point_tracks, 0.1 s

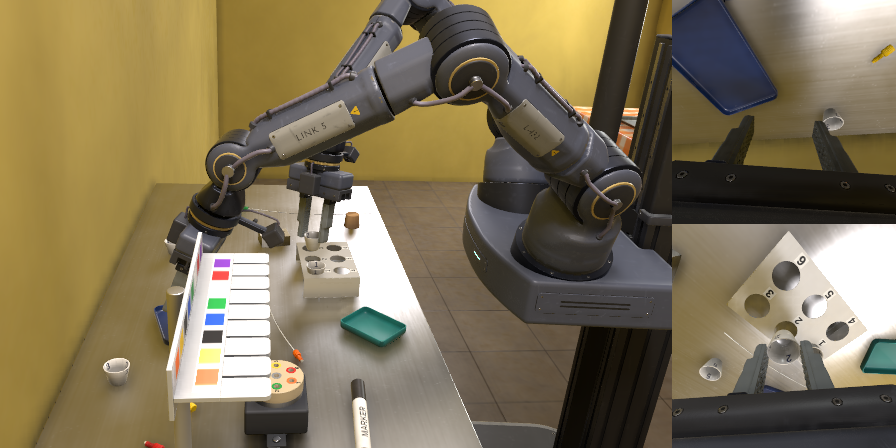R -42 16 1172, -14 96 24, 85 24 -46, 34. L -223 99 921, -42 82 40, -12 38 -92, 62. Base. Camera 564, 5 -92 -39
0: (320.8, 167.7, 1.143)
1: (299.9, 228.3, 1.184)
2: (324.5, 235.6, 1.159)
10: (208.5, 223.5, 0.873)
11: (170.0, 305.9, 0.883)
12: (189.3, 278.4, 0.958)
base: (0.000, 0.000, 0.000)

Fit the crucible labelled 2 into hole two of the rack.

0: (321.0, 176.0, 1.143)
1: (307.6, 238.7, 1.177)
2: (316.8, 241.4, 1.167)
10: (178.5, 238.3, 0.840)
11: (137.5, 322.5, 0.852)
12: (162.6, 293.2, 0.926)
